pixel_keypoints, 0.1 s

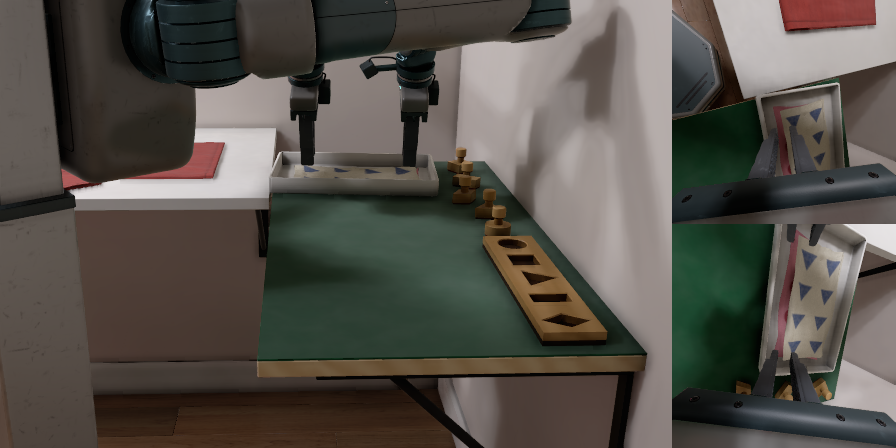R 141 -132 1554, 0 76 65, 4 -65 76, 22. L -54 -135 1560, 0 76 65, 4 -65 76, 22. Base. Camera 466, 1 -94 -33

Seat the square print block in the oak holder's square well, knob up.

R576312491573402491572383491 L469309490472380491470399490 B500500500
